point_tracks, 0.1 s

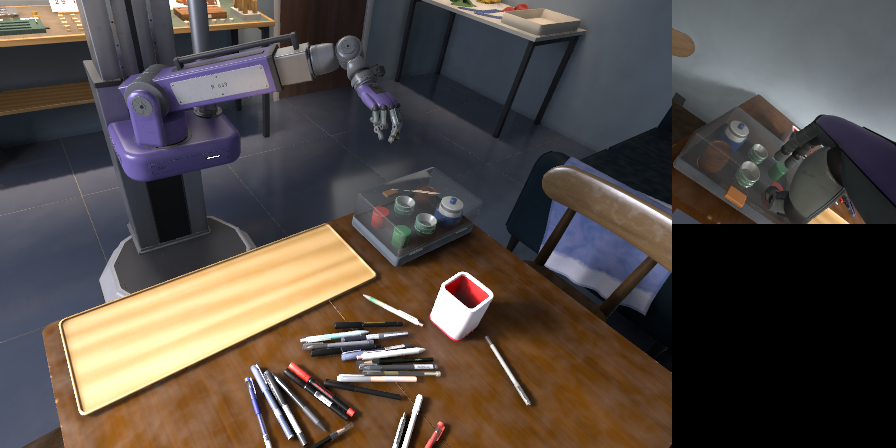R 131 -224 1045, 10 91 40, 57 28 -78, 31, tips 14 25 122, 24 70 123, 6 71 122, -8 31 78, -18 32 70. Base. Camera 682, 10 -76 -64
0: (384.2, 85.6, 0.997)
1: (380.2, 133.8, 1.065)
2: (393.5, 136.0, 1.025)
3: (0.014, 0.025, 0.122)
4: (0.024, 0.070, 0.123)
5: (0.006, 0.071, 0.122)
6: (-0.008, 0.031, 0.078)
7: (-0.018, 0.032, 0.070)
base: (0.000, 0.000, 0.000)

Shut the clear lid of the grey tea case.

done
